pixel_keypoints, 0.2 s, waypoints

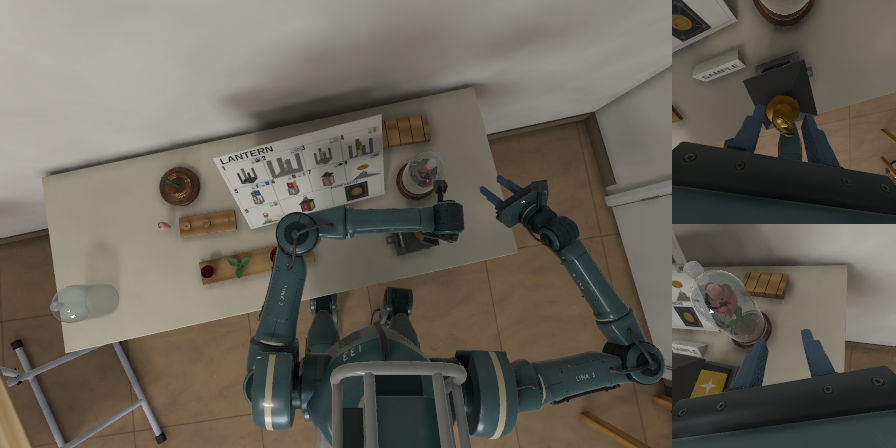R 407 -99 996, -41 -57 71, 85 -53 6, 42. L 226 15 976, 1 12 99, 95 32 -5, 46. Base. Camera 1922, 0 -11 -99

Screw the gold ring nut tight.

R690479500 L599499500599505502574509498 B500500500
